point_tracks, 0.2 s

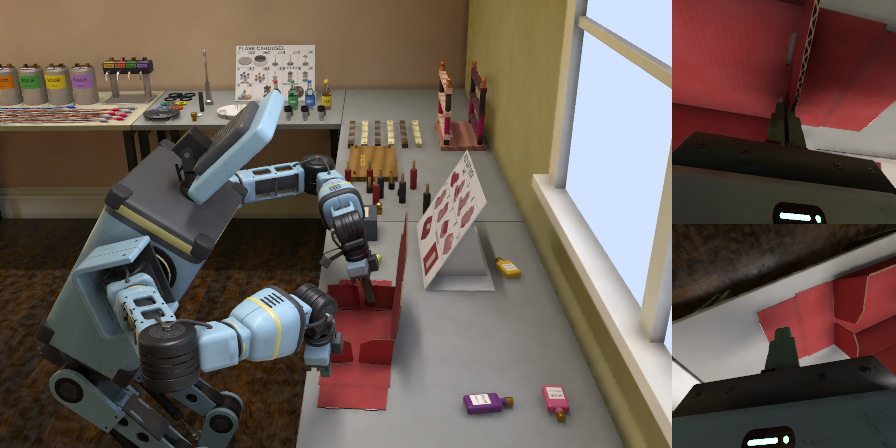R -22 311 1544, 10 73 68, 12 -68 72, 0. L 90 191 1904, 28 89 36, 14 -41 90, 2. Base. Camera 1010, -2 -91 -42
0: (317.8, 334.0, 1.463)
1: (324.0, 373.4, 1.537)
2: (325.2, 365.6, 1.551)
10: (357.0, 255.9, 1.861)
11: (369.9, 293.7, 1.914)
12: (369.1, 298.0, 1.894)
base: (0.000, 0.000, 0.000)

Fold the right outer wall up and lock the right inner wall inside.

0: (334.4, 347.9, 1.421)
1: (338.6, 384.4, 1.501)
2: (339.7, 375.9, 1.515)
10: (358.4, 258.4, 1.864)
11: (370.2, 296.5, 1.917)
12: (369.4, 300.4, 1.899)
